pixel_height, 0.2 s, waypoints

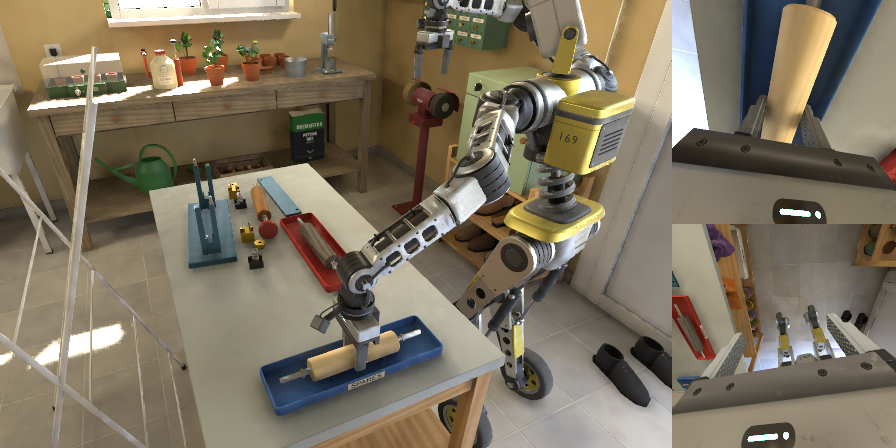R 301 308 1454, 0 100 0, 81 0 59, 110. L 37 692 644, 0 100 0, -42 0 91, 44. Base. Camera 720, 0 51 86, 100 0 0

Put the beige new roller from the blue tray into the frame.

R430071412 L353347047500500500490 B500500500
